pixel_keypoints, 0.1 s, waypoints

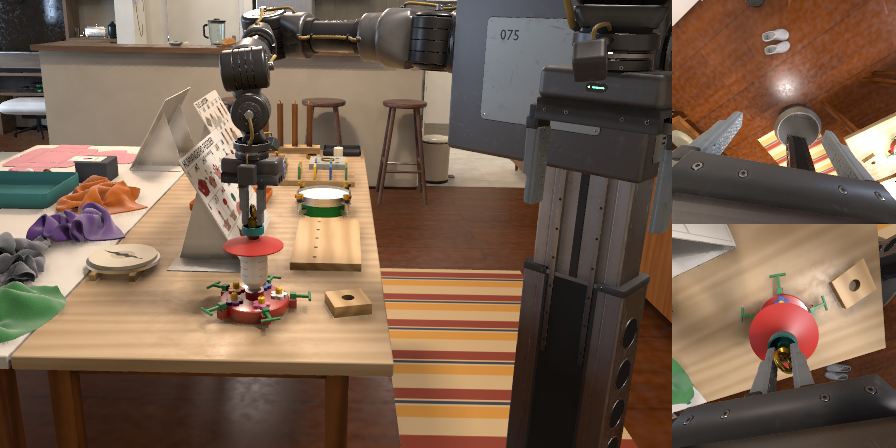R -163 -12 1320, -2 95 31, 99 7 -14, 19. L 236 -19 617, -2 95 31, -69 -23 68, 110. Base. Camera 597, 2 -95 -31

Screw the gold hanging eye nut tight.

R415369490400458492432461489 L772270500
